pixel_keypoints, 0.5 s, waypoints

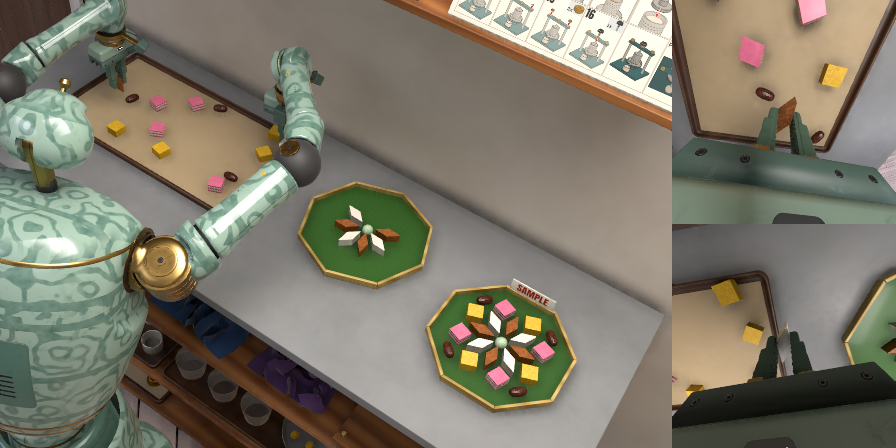R -110 -198 1895, -8 67 74, 87 41 -28, 18. L -533 -351 1988, -8 66 74, -61 55 -57, 18. Base. Camera 1377, 8 -66 -74

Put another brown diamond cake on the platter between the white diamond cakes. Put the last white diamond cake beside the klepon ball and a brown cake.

R455313500447368499458377500 L278224499279289501287280498 B469392454
